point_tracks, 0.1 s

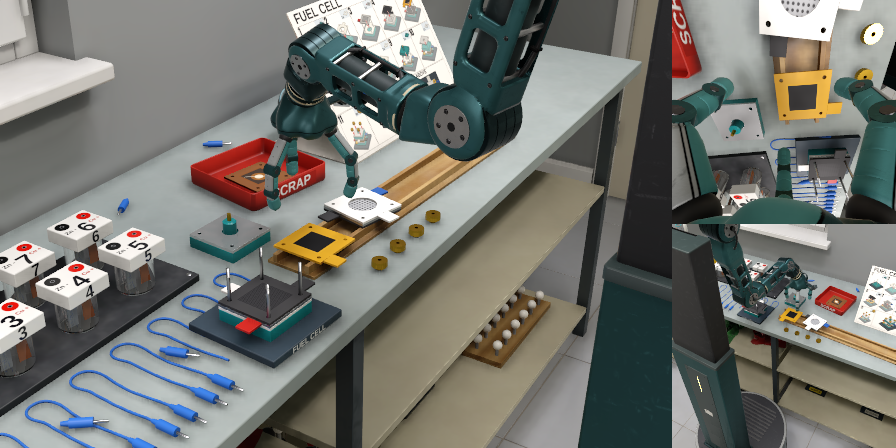R -47 -60 1455, 0 88 48, 33 45 -83, 117, tips 0 -67 152, 58 34 152, -58 33 152. Base. Camera 744, 0 -88 -48
0: (302.9, 111.0, 1.397)
1: (291.1, 165.9, 1.511)
2: (318.7, 203.7, 1.398)
3: (0.000, -0.067, 0.152)
4: (0.058, 0.034, 0.152)
5: (-0.058, 0.033, 0.152)
base: (0.000, 0.000, 0.000)

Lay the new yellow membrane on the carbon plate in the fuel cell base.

0: (311.5, 138.9, 1.387)
1: (298.3, 192.9, 1.501)
2: (327.5, 232.4, 1.387)
